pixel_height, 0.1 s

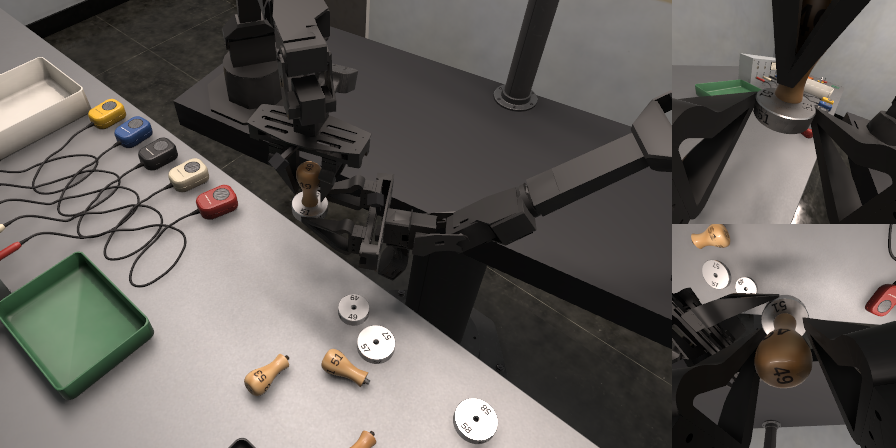R -38 544 523, -1 100 -1, -92 0 39, 37. L -34 583 521, -98 -1 21, 21 0 98, 51. Camera 756, 0 76 65, 100 1 0

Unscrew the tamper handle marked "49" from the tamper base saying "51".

R310187212499551499500 L313207173500500500490
